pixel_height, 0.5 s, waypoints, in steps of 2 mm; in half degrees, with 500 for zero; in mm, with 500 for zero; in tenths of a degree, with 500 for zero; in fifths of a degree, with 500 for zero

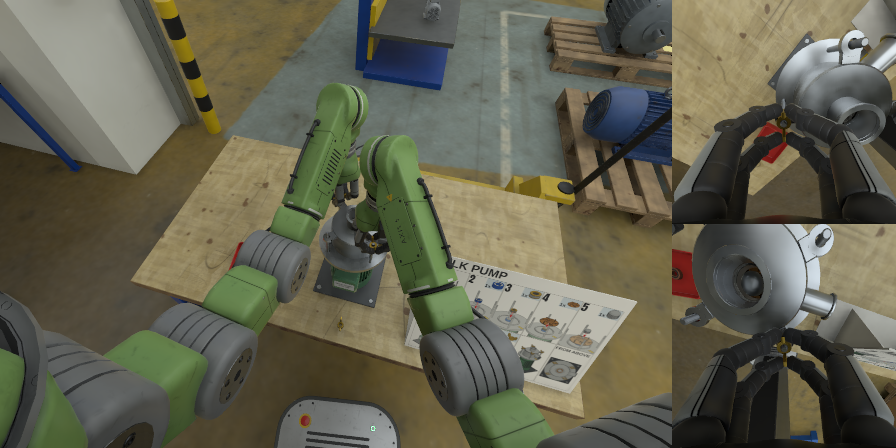R 84 612 362, 0 100 -1, 100 0 5, 0, tips 18 -9 146, 18 7 146, -18 9 147, -18 -7 147. L 11 610 496, 0 100 0, 38 0 -92, 1, tips 19 7 147, 18 -9 147, -18 -8 147, -18 9 147. Base. Head 6 56. Camera 1645, 0 83 56, 100 0 0

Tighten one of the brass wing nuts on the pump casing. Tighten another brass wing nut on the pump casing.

R373242517501639499500t500511495i500486495m500482492r500516493 L339195517500638500499t500491495i500518491m500516492r500483492 B500500500
